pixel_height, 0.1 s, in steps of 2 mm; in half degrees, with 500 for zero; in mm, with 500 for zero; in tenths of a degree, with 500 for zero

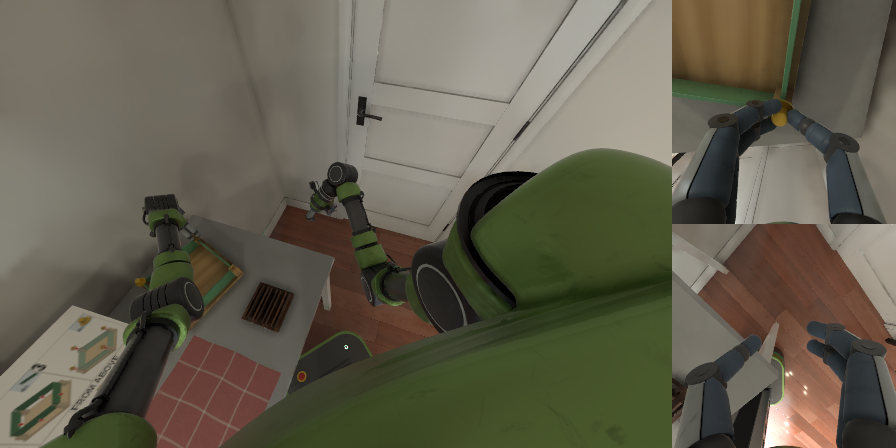R -61 725 512, -11 97 20, 82 -2 57, 50, tips 0 -34 146, 12 33 147, -12 33 147. L -570 766 443, 4 100 -2, -84 4 53, 7, tips 0 11 145, 12 -11 146, -12 -15 146. Base. Camera 1656, 0 84 54, 100 0 0

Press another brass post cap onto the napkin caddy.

R319214465500500500501t500500500i500500500m500500500 L190234445500500500499t500501501i500500500m500499501 B500500500
